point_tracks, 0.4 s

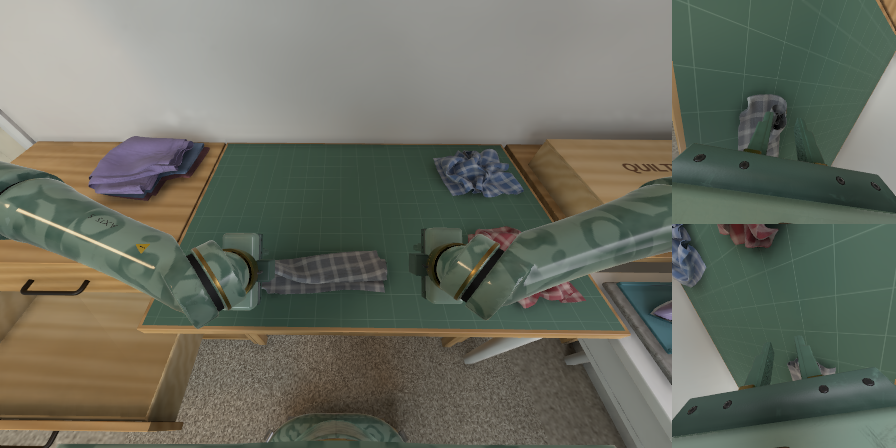R 164 67 485, 0 4 100, -1 100 -4, 30. L -143 76 480, 0 6 100, 1 -100 6, 30. Base. Head 0 52. Camera 1282, 0 -62 -78
0: (446.5, 265.1, 0.365)
1: (419.1, 244.4, 0.486)
2: (419.4, 270.4, 0.484)
10: (236.0, 270.8, 0.360)
11: (261.1, 249.2, 0.482)
12: (260.4, 275.6, 0.479)
base: (0.000, 0.000, 0.000)
head: (0.002, 0.901)

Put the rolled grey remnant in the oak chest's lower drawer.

0: (418.4, 230.0, 0.379)
1: (397.9, 233.9, 0.502)
2: (400.0, 261.3, 0.485)
10: (265.5, 234.6, 0.376)
11: (282.7, 237.9, 0.499)
12: (280.4, 265.7, 0.481)
head: (0.002, 0.902)
